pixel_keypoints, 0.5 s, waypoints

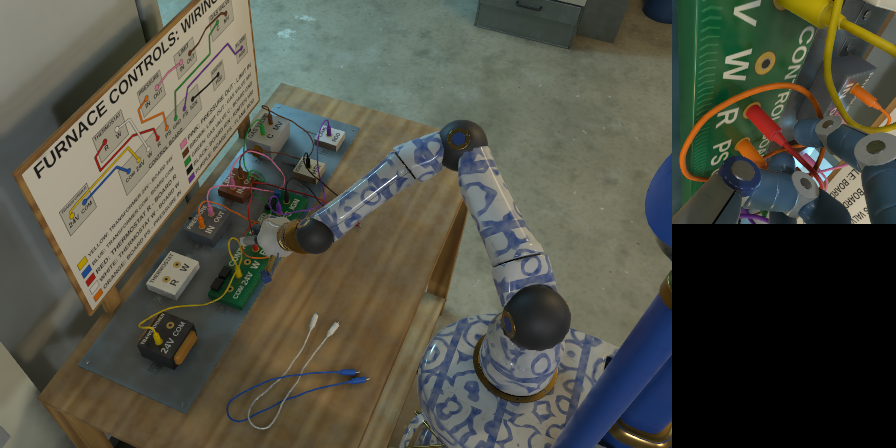R -182 34 1481, -56 5 83, -51 -81 -30, 25, tips 0 28 101, 15 8 147, -14 7 146. Base. Camera 2071, 1 -63 -77

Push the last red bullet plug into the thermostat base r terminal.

R451515482429528482420508483t500500501i499500500m501500500
